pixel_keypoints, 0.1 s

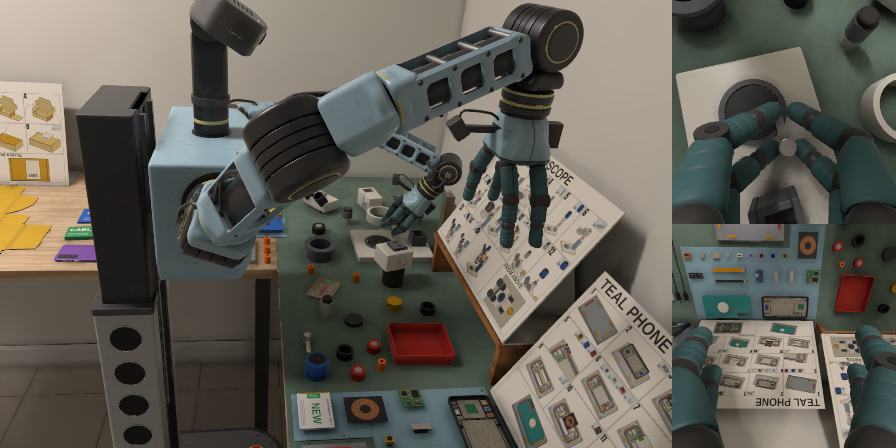R 215 -15 728, -7 89 46, -14 -46 88, 112, tips 19 -66 131, 19 66 131, -19 66 131, -19 -66 131. L 145 3 1486, -61 63 48, 16 -49 86, 3, tips 19 10 131, 19 -10 131, -19 -10 131, -19 16 133. Base. Camera 1530, 7 -89 -46

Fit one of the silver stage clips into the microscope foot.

R682349500 L582457498553497503553507499i500500500m500511495r500490496 B500500500
